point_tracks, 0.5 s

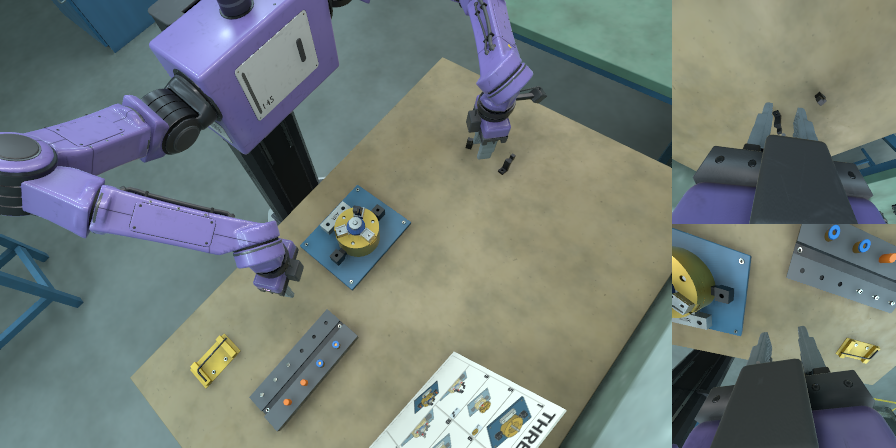R -95 118 815, 15 41 90, -25 89 -37, 40. L 334 -177 899, 15 41 90, -5 -90 43, 32. Base. Camera 898, -15 -41 -90
0: (272.0, 261.2, 0.708)
1: (293.3, 266.7, 0.826)
2: (284.7, 294.0, 0.804)
10: (492.6, 110.2, 0.791)
11: (479.1, 136.2, 0.910)
12: (483.9, 155.0, 0.888)
base: (0.000, 0.000, 0.000)

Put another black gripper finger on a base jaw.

0: (272.0, 261.3, 0.708)
1: (293.2, 266.8, 0.826)
2: (284.7, 294.1, 0.804)
10: (526.9, 116.2, 0.809)
11: (503.7, 143.3, 0.927)
12: (520.9, 157.3, 0.905)
